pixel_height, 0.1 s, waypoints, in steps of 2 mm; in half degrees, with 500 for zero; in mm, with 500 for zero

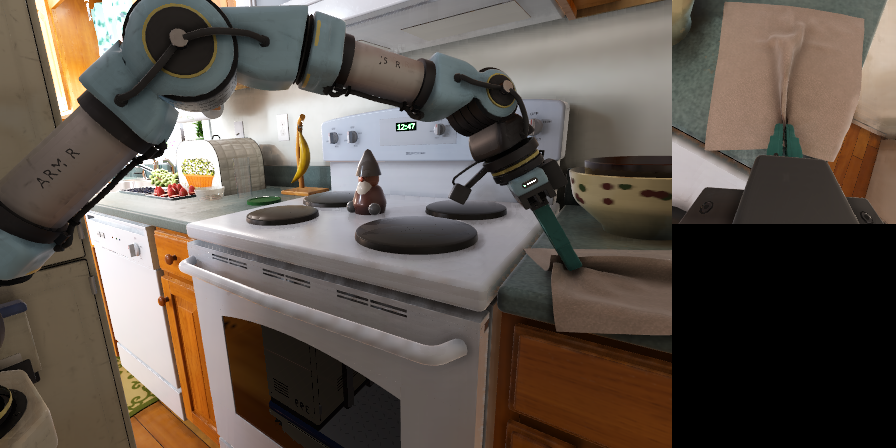R 310 177 456, 48 87 -14, -30 1 -96, 3. Camera 1118, -1 24 97, 100 5 0

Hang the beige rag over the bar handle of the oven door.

R566233489500503500502
